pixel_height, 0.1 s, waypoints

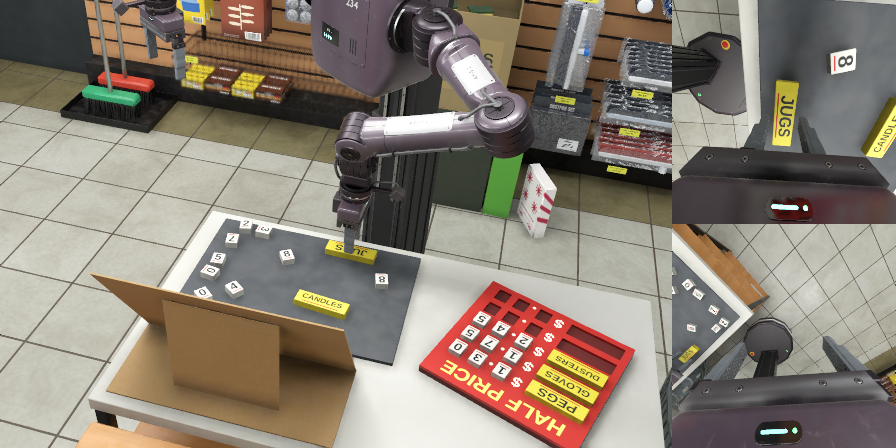R -336 753 1501, 0 100 0, -63 0 77, 110. L 84 1034 1254, 0 100 0, -29 0 -96, 41. Base. Camera 1084, 3 62 78, 100 -5 0

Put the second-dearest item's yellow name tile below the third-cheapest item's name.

R165062331500500500500 L351243040 B500500500
